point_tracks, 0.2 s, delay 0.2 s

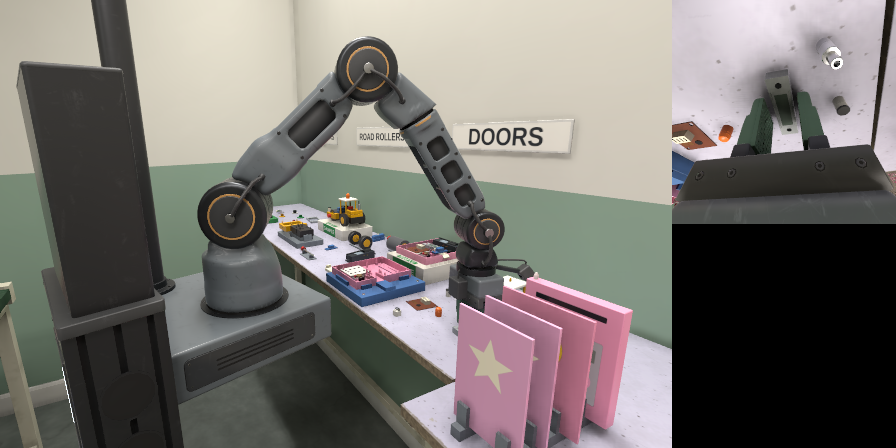R 266 188 741, 3 97 23, 28 21 -94, 30. Base. Camera 385, -2 -97 -23
0: (475.2, 261.3, 0.713)
1: (464.1, 314.3, 0.764)
2: (479.9, 325.9, 0.718)
base: (0.000, 0.000, 0.000)

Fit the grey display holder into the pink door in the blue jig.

0: (475.2, 261.3, 0.713)
1: (467.1, 316.5, 0.755)
2: (476.6, 323.4, 0.727)
